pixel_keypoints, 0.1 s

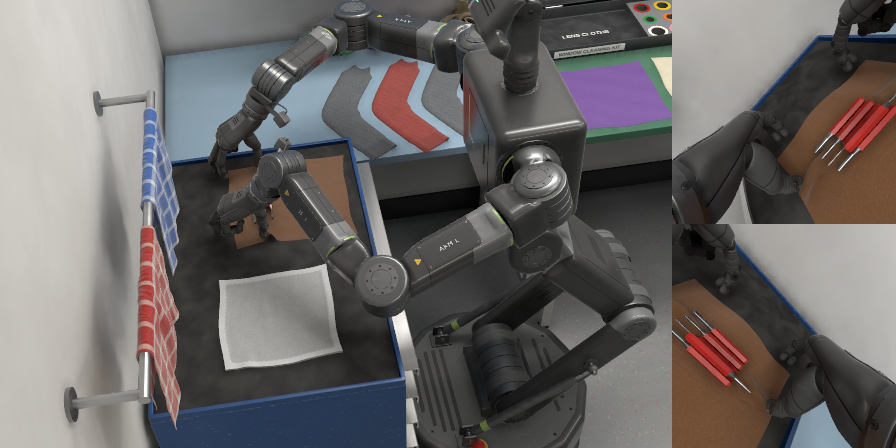R -215 -127 1960, 5 70 71, -92 30 -24, 64, tips 15 7 125, 24 86 126, 6 86 125, -10 41 66, -22 39 60. L -193 14 1822, 5 69 72, 99 6 -12, 64, tips 15 -7 124, 24 -85 125, 7 -86 125, -10 -40 66, -22 -39 60. Base. Camera 2286, -6 -69 -72

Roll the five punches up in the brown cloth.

R395353499418407499386422500t500501500i501501501m500501501r500500500l500500500 L397447501424510501387507501t500500500i500500500m500500500r500500500l500500500 B500500500
